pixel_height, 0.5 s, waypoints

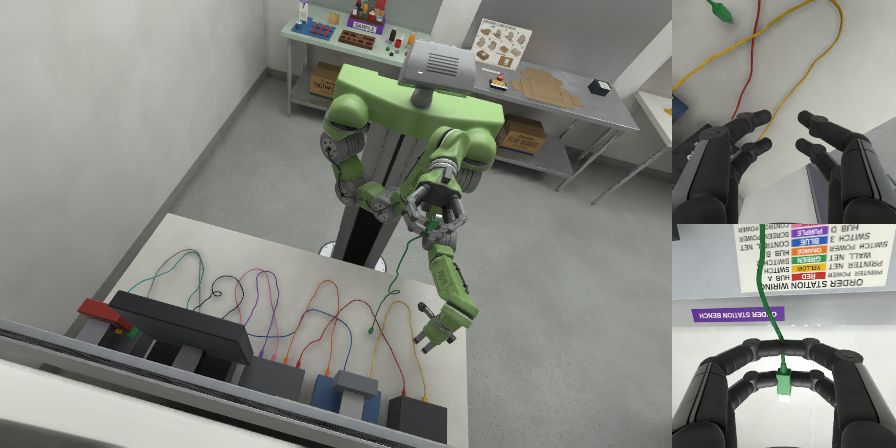R 244 466 327, -33 11 -94, 94 0 -33, 0, tips 20 -7 128, 18 4 130, -18 11 128, -18 -13 129. L 439 990 270, 3 100 -4, 80 0 60, 28, tips 19 22 146, 18 -22 146, -18 -22 146, -18 22 146. Base. Camera 1124, 11 81 58, 99 -14 0

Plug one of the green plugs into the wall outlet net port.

R427233657t498522483i500468467m500469473r500533472 L426339134500500500501t500500500i500500500m500500500r500500500 B500500500
